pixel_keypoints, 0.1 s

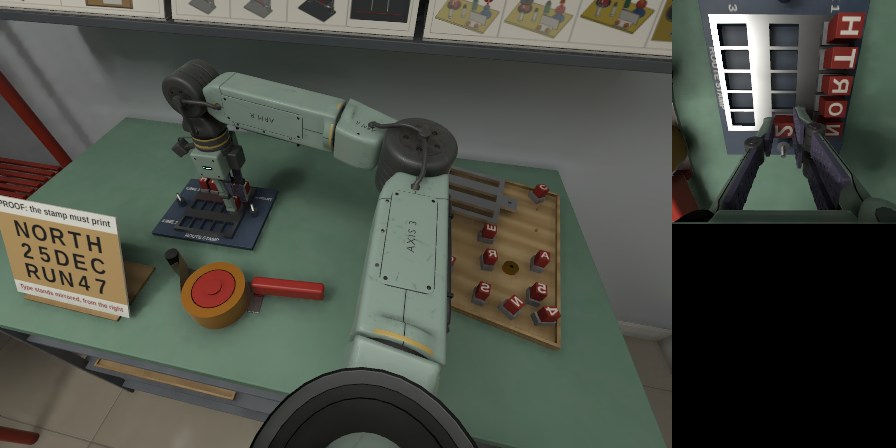R -224 -54 678, 0 65 76, 18 -75 64, 21. Base. Head 12 49. Camera 1336, 0 -65 -76

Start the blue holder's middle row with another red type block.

R381397504395471507401455500
